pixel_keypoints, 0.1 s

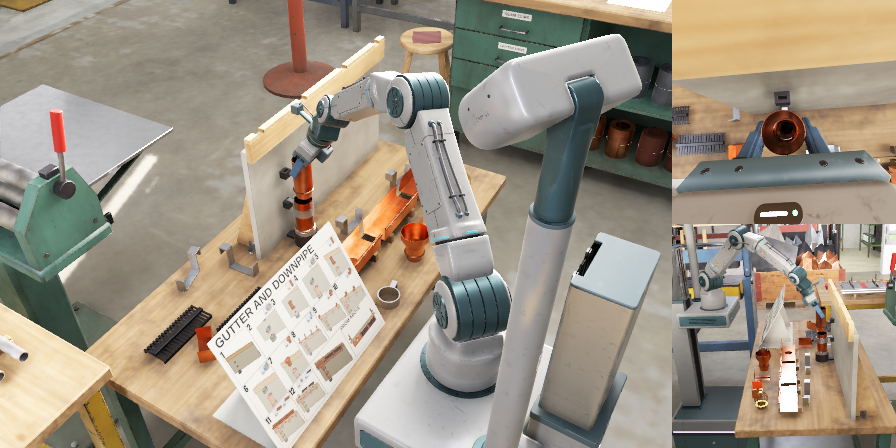R -91 -147 1689, -39 51 76, 52 -56 65, 49. Base. Camera 1211, -4 -77 -64

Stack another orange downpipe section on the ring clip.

R480373501457423503470407499 B500500500
